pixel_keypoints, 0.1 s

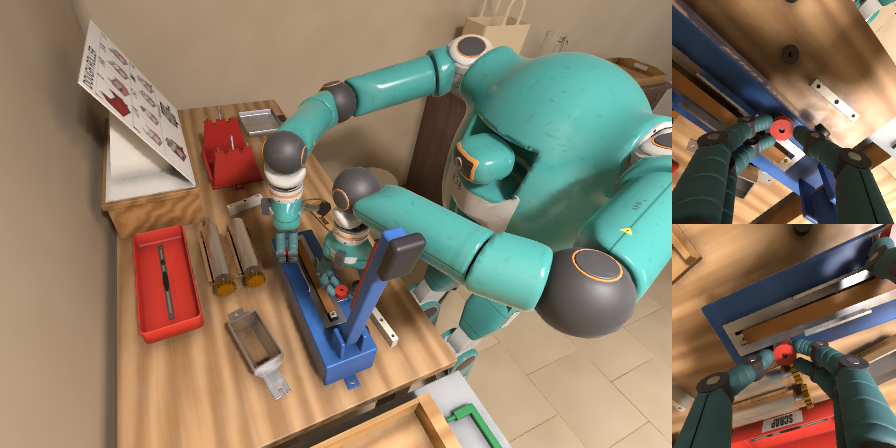R -102 54 754, -7 74 67, 9 68 -73, 20, tips 0 -19 146, 12 18 146, -12 17 146. L 13 125 689, -8 74 67, 90 34 -28, 20, tips 0 19 145, 12 -20 147, -12 -17 147. Base. Camera 654, 7 -74 -67

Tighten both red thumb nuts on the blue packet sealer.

R450469495449523498454547494t500499500i500502500m500502500 L513526496518596499494588492t500502500i500498499m500498499 B500500500
